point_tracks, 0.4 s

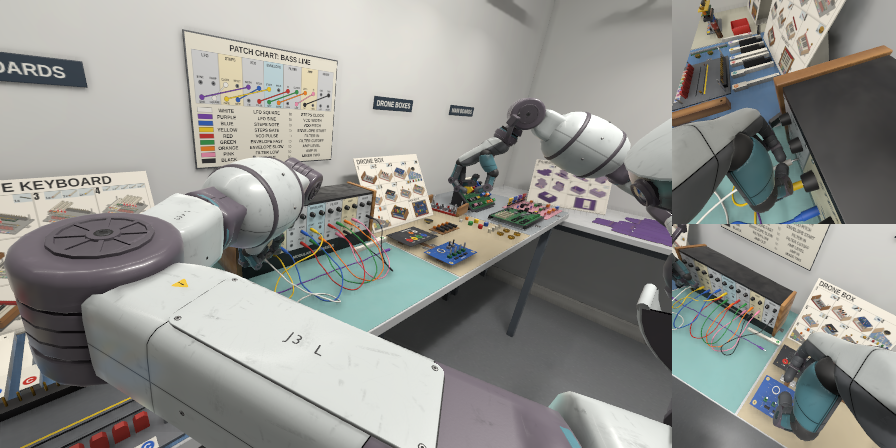R 404 -89 901, -5 99 10, -72 -10 69, 8, tips 24 38 133, 26 78 135, 9 54 93. L -187 98 788, -3 66 75, 73 -50 46, 0, tips 24 -46 133, 27 -69 135, 9 -56 78. Base. Camera 450, 7 -93 -36
0: (473.7, 152.4, 0.889)
1: (474.9, 193.3, 0.891)
2: (465.3, 193.0, 0.910)
3: (0.024, 0.038, 0.133)
4: (0.026, 0.078, 0.135)
5: (0.009, 0.054, 0.093)
10: (255.7, 230.9, 0.698)
11: (266.8, 258.1, 0.792)
12: (260.4, 262.4, 0.783)
13: (0.024, -0.046, 0.133)
14: (0.027, -0.069, 0.135)
15: (0.009, -0.056, 0.078)
base: (0.000, 0.000, 0.000)

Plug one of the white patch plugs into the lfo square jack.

0: (473.7, 152.4, 0.889)
1: (474.8, 193.3, 0.891)
2: (465.4, 193.0, 0.910)
4: (0.026, 0.079, 0.135)
5: (0.009, 0.054, 0.092)
10: (255.7, 230.8, 0.699)
11: (266.8, 258.0, 0.794)
12: (260.3, 262.3, 0.784)
13: (0.025, -0.052, 0.131)
14: (0.029, -0.061, 0.131)
15: (0.009, -0.056, 0.079)
